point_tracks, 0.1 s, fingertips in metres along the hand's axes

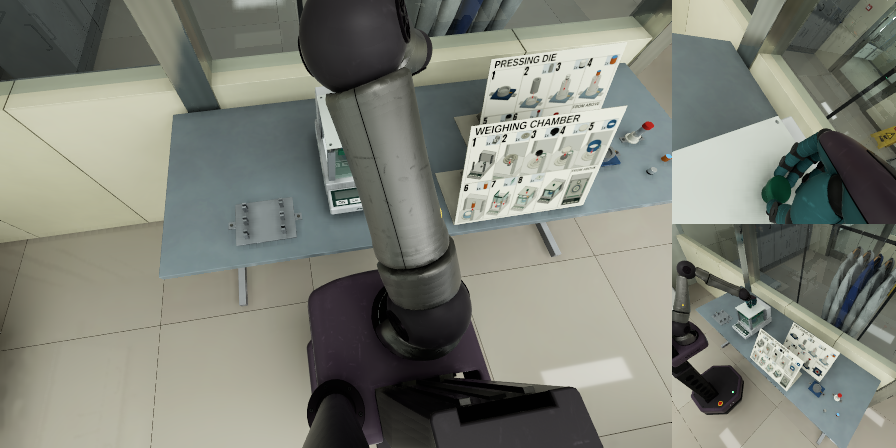R 57 -303 794, -1 44 90, -62 -71 34, 21, tips 15 29 124, 21 66 126, 4 64 125, -13 59 121, -28 61 109. Base. Camera 846, 0 -42 -91
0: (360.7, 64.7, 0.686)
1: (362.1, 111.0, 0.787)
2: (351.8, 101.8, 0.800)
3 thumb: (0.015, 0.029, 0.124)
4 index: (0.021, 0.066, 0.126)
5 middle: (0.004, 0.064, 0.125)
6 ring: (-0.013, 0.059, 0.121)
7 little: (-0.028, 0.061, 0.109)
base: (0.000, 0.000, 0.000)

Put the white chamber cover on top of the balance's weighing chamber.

0: (361.2, 67.2, 0.688)
1: (360.0, 110.8, 0.793)
2: (353.5, 104.6, 0.801)
3 thumb: (0.017, 0.050, 0.117)
4 index: (0.020, 0.052, 0.122)
5 middle: (0.005, 0.056, 0.122)
7 little: (-0.028, 0.062, 0.109)
